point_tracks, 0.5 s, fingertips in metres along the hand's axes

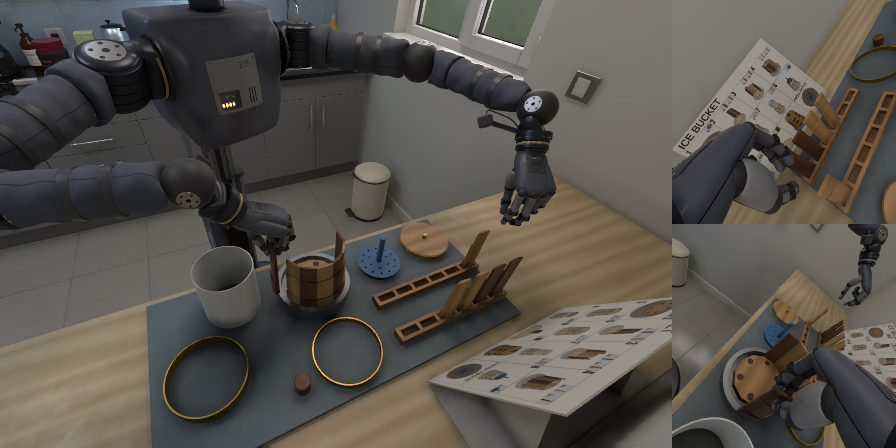R -127 48 626, -2 74 68, 90 -27 33, 3, tips 15 38 124, 24 56 126, 6 55 126, -10 43 56, -22 42 51. L 376 -22 690, -5 74 67, 8 -66 74, 18, tips 15 -30 125, 24 -64 126, 6 -63 125, -10 -40 66, -21 -39 59. Base. Camera 1530, 5 -74 -67
0: (263.7, 199.6, 0.544)
1: (265.9, 248.6, 0.622)
2: (277.0, 245.2, 0.629)
3 thumb: (0.015, 0.038, 0.124)
4 index: (0.024, 0.056, 0.126)
5 middle: (0.006, 0.055, 0.126)
6 ring: (-0.010, 0.043, 0.056)
7 little: (-0.022, 0.042, 0.051)
10: (531.5, 166.0, 0.610)
11: (503.3, 207.7, 0.704)
12: (509.0, 218.8, 0.676)
13 thumb: (0.015, -0.030, 0.125)
14 index: (0.024, -0.064, 0.126)
15 middle: (0.006, -0.063, 0.125)
16 ring: (-0.010, -0.040, 0.066)
17 little: (-0.021, -0.039, 0.059)
base: (0.000, 0.000, 0.000)

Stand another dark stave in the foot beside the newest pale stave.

0: (272.3, 201.2, 0.554)
1: (274.8, 248.7, 0.633)
2: (284.2, 245.5, 0.639)
3 thumb: (0.016, 0.047, 0.122)
4 index: (0.023, 0.050, 0.124)
5 middle: (0.006, 0.051, 0.124)
7 little: (-0.021, 0.041, 0.051)
10: (531.3, 165.6, 0.610)
11: (503.2, 207.4, 0.705)
12: (508.8, 218.5, 0.676)
